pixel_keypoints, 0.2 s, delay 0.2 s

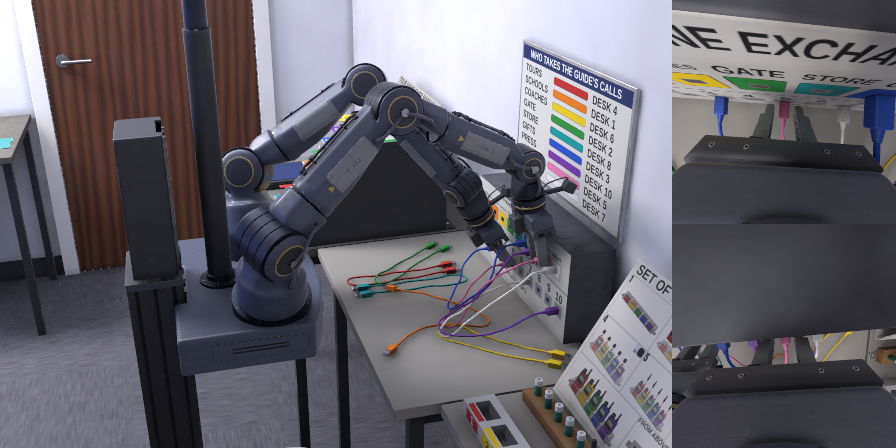R 433 71 1730, 24 87 43, 20 39 -90, 28. L 398 82 1904, 52 74 44, 21 39 -90, 28. Base. Camera 938, -3 -91 -40

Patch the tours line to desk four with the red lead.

R692470498 L638480493
